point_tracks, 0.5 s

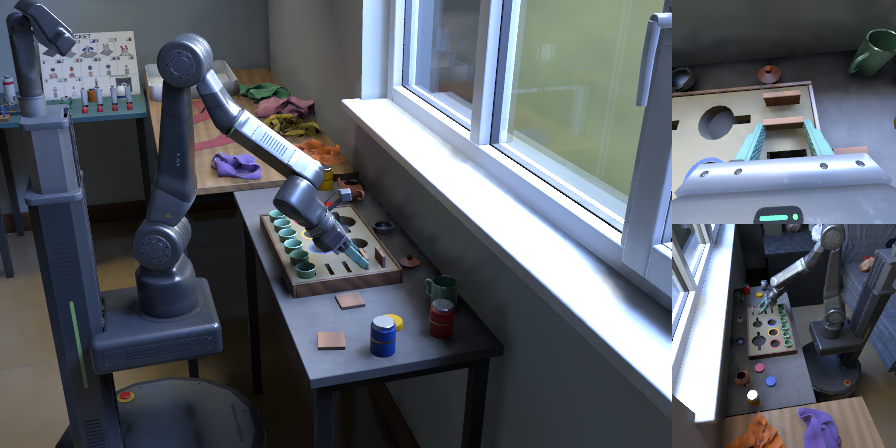R 52 77 1713, 65 59 47, 27 40 -88, 55. Base. Camera 1584, 0 -91 -42
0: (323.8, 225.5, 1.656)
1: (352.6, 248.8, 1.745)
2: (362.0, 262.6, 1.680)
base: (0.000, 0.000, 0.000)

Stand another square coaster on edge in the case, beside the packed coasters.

0: (323.9, 225.7, 1.657)
1: (351.9, 248.5, 1.750)
2: (362.6, 264.1, 1.676)
